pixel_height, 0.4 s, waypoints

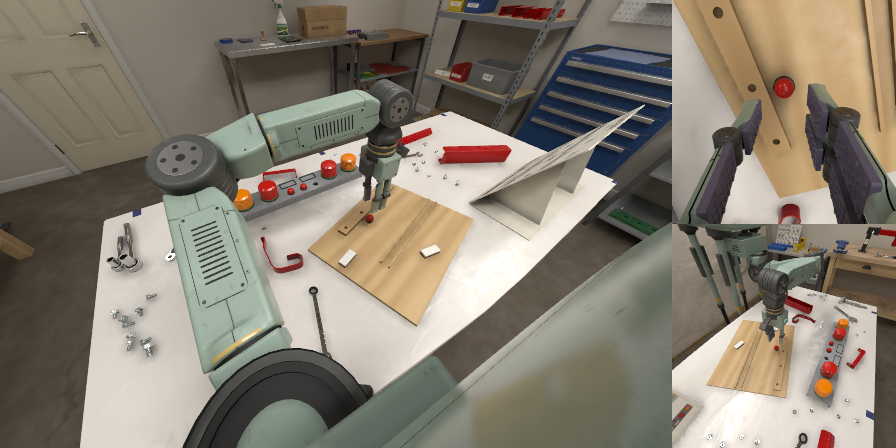R 100 409 461, 0 100 0, 53 0 -85, 37. Base. Head -29 48. Camera 506, 0 74 67, 100 0 0

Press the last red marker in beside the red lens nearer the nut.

R370208064500500500500 E500500
